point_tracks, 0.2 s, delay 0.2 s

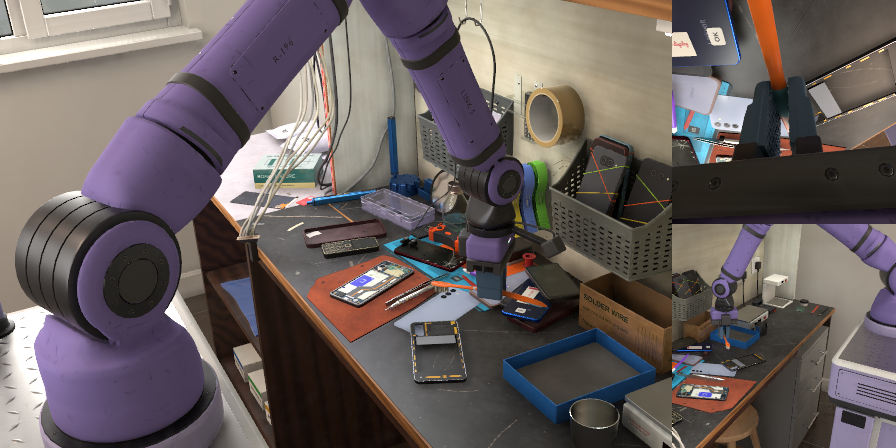R 244 100 1303, 8 90 42, -41 42 -81, 11. Camera 746, -9 -91 -42
0: (490.2, 217.5, 1.252)
1: (493.1, 282.4, 1.315)
2: (488.0, 291.8, 1.290)

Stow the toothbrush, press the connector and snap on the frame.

0: (538.2, 238.4, 1.171)
1: (537.3, 308.2, 1.229)
2: (536.5, 315.3, 1.212)
